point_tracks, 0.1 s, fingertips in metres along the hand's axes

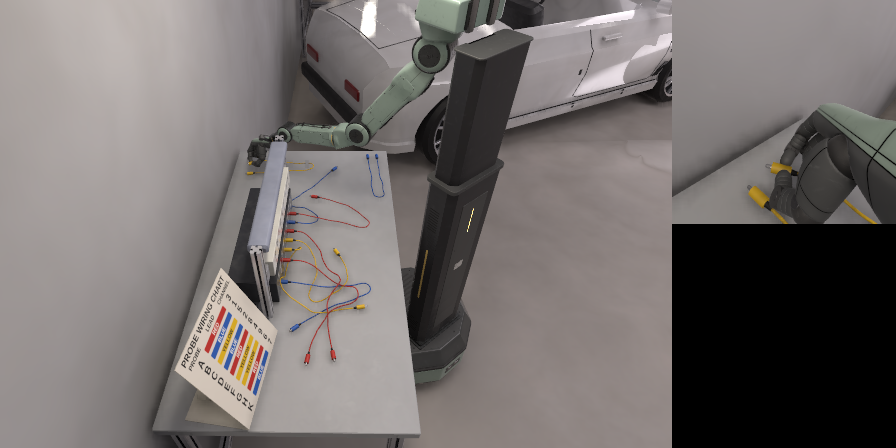R -377 -269 1943, -45 80 39, -50 -59 64, 0, tips 22 41 129, 25 67 131, 8 55 75, -14 52 66. Base. Camera 1977, -1 -73 -68
0: (261.1, 139.4, 1.897)
1: (251.7, 164.1, 1.937)
2: (250.0, 161.9, 1.950)
3 thumb: (0.022, 0.041, 0.129)
4 index: (0.025, 0.067, 0.131)
5 middle: (0.008, 0.055, 0.075)
6 ring: (-0.014, 0.052, 0.066)
base: (0.000, 0.000, 0.000)

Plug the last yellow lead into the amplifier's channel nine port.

0: (261.4, 134.5, 1.883)
1: (251.8, 159.5, 1.923)
2: (250.1, 157.3, 1.935)
3 thumb: (0.024, 0.053, 0.123)
4 index: (0.027, 0.054, 0.124)
5 middle: (0.008, 0.054, 0.075)
